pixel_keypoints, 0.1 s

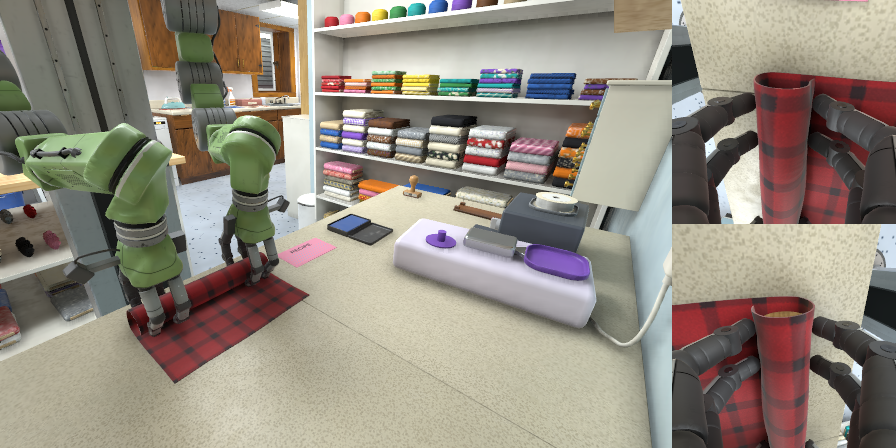R -288 140 500, -17 84 52, -74 -46 49, 43, tips 18 -30 146, 18 29 146, -18 30 146, -18 -30 146. L -176 89 621, -17 83 52, 74 46 -49, 44, tips 19 30 146, 18 -30 146, -18 -30 146, -18 30 146. Base. Camera 358, 1 -91 -41

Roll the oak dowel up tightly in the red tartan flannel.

R312540500332646498313609502t500498500i500502500m500502500r500498500 L413489500422578498401551503t500502500i500498500m500498500r500502500 B500500500
